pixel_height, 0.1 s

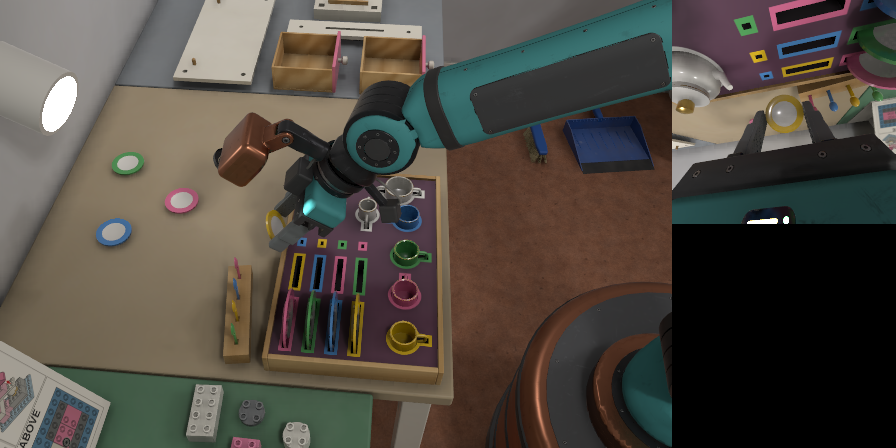R -75 651 543, -58 81 4, -5 1 -100, 51. Camera 731, 0 77 64, 100 0 0

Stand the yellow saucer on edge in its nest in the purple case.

R291252072500505513494
